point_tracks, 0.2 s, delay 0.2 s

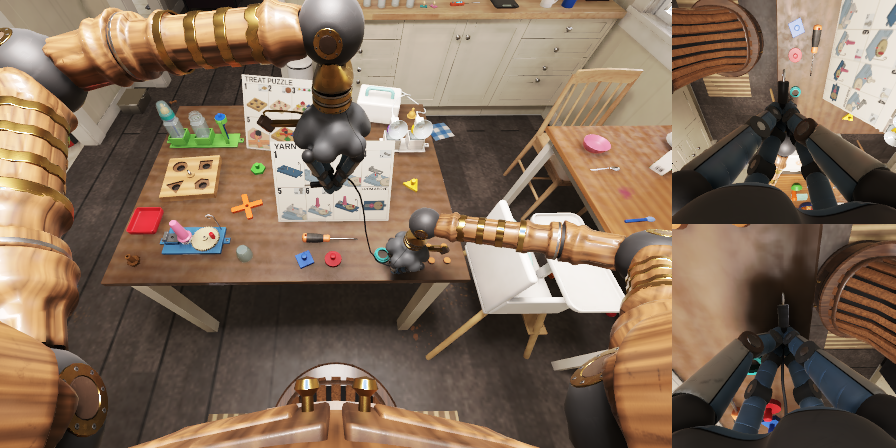R 207 149 988, -8 53 84, -72 56 -42, 0, tips 0 -9 181, 8 0 183, -1 10 184, -10 0 183. L -6 -89 596, 0 53 84, -72 -58 37, 0, tips 0 8 183, 12 -3 184, -1 -7 182, -12 1 182. Base. Head 0 57. Camera 936, 0 -54 -84
0: (406.1, 250.8, 0.887)
1: (397.8, 264.9, 0.992)
2: (394.1, 268.5, 0.984)
3: (0.000, -0.009, 0.181)
4: (0.008, 0.000, 0.183)
5: (-0.001, 0.010, 0.184)
6: (-0.010, 0.000, 0.183)
10: (331.6, 132.9, 0.494)
11: (328.8, 177.0, 0.599)
12: (335.8, 182.1, 0.592)
13: (0.000, 0.008, 0.183)
14: (0.012, -0.003, 0.184)
15: (-0.001, -0.007, 0.182)
16: (-0.012, 0.001, 0.182)
base: (0.000, 0.000, 0.000)
head: (0.001, 0.999)

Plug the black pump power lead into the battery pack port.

0: (406.1, 250.6, 0.886)
1: (397.8, 264.7, 0.992)
2: (394.1, 268.3, 0.983)
3: (0.000, 0.022, 0.160)
4: (-0.038, 0.000, 0.150)
5: (0.000, -0.038, 0.150)
6: (0.035, 0.000, 0.150)
10: (331.7, 132.9, 0.495)
11: (328.8, 177.0, 0.600)
12: (335.8, 182.1, 0.592)
13: (0.000, -0.012, 0.173)
14: (-0.017, 0.000, 0.169)
15: (0.000, 0.017, 0.169)
16: (0.012, 0.000, 0.168)
head: (-0.002, 0.999)
